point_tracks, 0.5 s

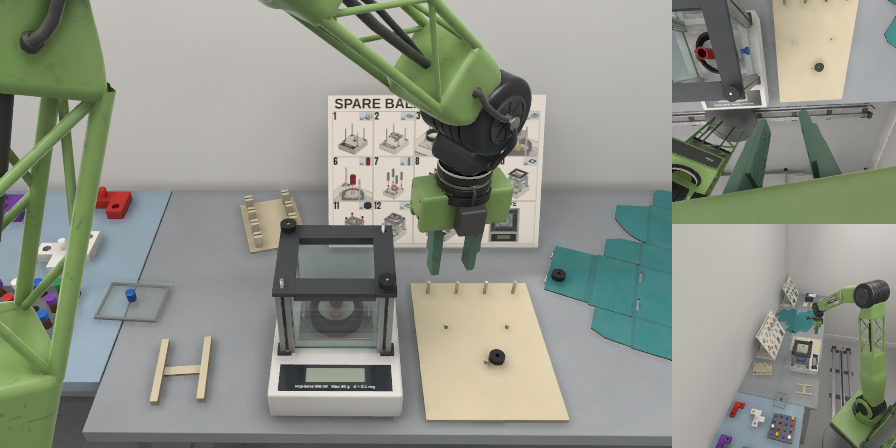R 151 57 795, 1 77 64, 98 -13 13, 37. Base. Camera 814, -1 -77 -64
0: (459.9, 193.9, 0.719)
1: (428.5, 269.3, 0.792)
2: (469.6, 263.3, 0.799)
base: (0.000, 0.000, 0.000)

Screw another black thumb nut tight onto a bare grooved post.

0: (479.7, 219.7, 0.758)
1: (452.6, 295.5, 0.822)
2: (481.7, 277.4, 0.848)
